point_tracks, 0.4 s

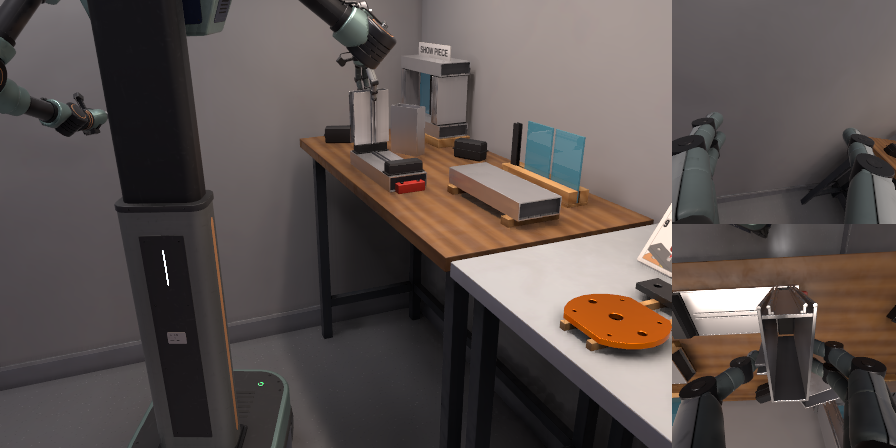R 104 -397 1759, 19 89 42, -32 -34 88, 46, tips 0 -32 144, 12 32 146, -12 32 146. L -703 -320 1771, 6 -17 98, 93 -36 -12, 126, tips 0 75 145, 12 -74 147, -12 -74 147. Base. Camera 1386, -4 -93 -37
0: (362.1, 53.8, 1.709)
1: (372.9, 95.0, 1.729)
2: (364.9, 91.8, 1.788)
3: (0.000, -0.032, 0.144)
4: (0.012, 0.032, 0.146)
5: (-0.012, 0.032, 0.146)
10: (88.5, 118.9, 1.653)
11: (128.1, 110.2, 1.762)
12: (86.4, 128.1, 1.779)
13: (0.000, 0.075, 0.145)
14: (0.012, -0.074, 0.147)
15: (-0.012, -0.074, 0.147)
base: (0.000, 0.000, 0.000)

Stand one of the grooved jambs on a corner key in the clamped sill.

0: (362.0, 62.2, 1.718)
1: (371.9, 102.7, 1.745)
2: (365.7, 100.0, 1.790)
3: (0.000, -0.016, 0.140)
4: (0.012, 0.018, 0.143)
5: (-0.012, 0.019, 0.143)
10: (88.3, 119.0, 1.652)
11: (127.8, 110.1, 1.762)
12: (86.2, 128.2, 1.779)
